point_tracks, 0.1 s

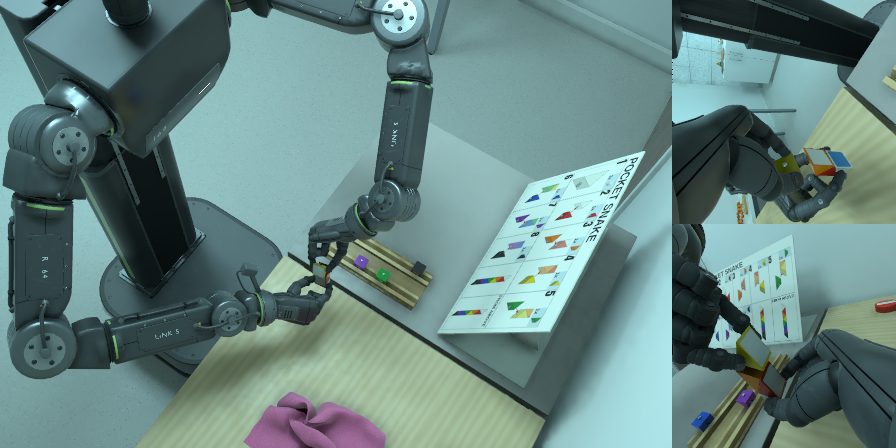R -28 113 1300, 45 -43 78, 86 44 -26, 10, tips 12 23 104, 13 54 105, 5 38 53, -9 36 47, -18 35 43. L -26 73 1254, -23 86 46, 90 36 -23, 9, tips 13 -24 104, 12 -55 106, 6 -38 53, -9 -35 47, -18 -35 42. Base. Camera 1292, 5 -47 -88
0: (287.8, 316.6, 1.206)
1: (313.3, 279.0, 1.303)
2: (326.9, 286.3, 1.296)
3: (0.012, 0.023, 0.104)
4: (0.013, 0.054, 0.105)
5: (0.005, 0.038, 0.053)
6: (-0.009, 0.036, 0.047)
7: (-0.018, 0.035, 0.043)
10: (335.6, 205.8, 1.199)
11: (327.9, 266.1, 1.251)
12: (313.3, 260.0, 1.258)
13: (0.013, -0.024, 0.104)
14: (0.012, -0.055, 0.106)
15: (0.006, -0.038, 0.053)
16: (-0.009, -0.035, 0.047)
17: (-0.018, -0.035, 0.042)
base: (0.000, 0.000, 0.000)

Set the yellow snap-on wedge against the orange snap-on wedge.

0: (287.7, 316.6, 1.206)
1: (315.5, 280.3, 1.302)
2: (324.6, 285.1, 1.297)
3: (0.014, 0.037, 0.100)
4: (0.015, 0.040, 0.101)
6: (-0.009, 0.035, 0.047)
10: (338.1, 205.7, 1.200)
11: (327.2, 264.4, 1.255)
12: (317.4, 260.1, 1.259)
13: (0.014, -0.039, 0.100)
14: (0.015, -0.040, 0.101)
15: (0.005, -0.037, 0.053)
16: (-0.008, -0.035, 0.048)
